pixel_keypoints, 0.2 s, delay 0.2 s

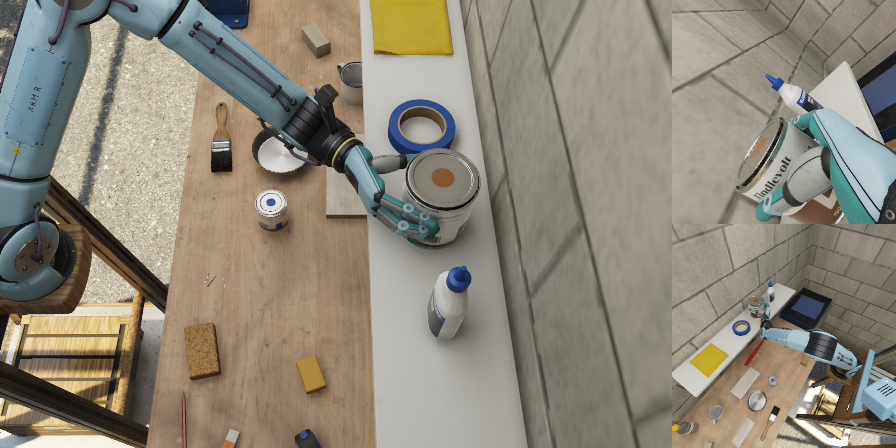R 142 -49 889, 99 11 -8, -14 85 -50, 96, tips 14 -12 123, 19 109 123, 3 103 125, -14 104 123, -28 105 101. Camera 1263, 1 -49 -87

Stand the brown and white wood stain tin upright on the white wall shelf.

R514435501597402501593499501t501500500i501501500m500501500r500501500l500500500
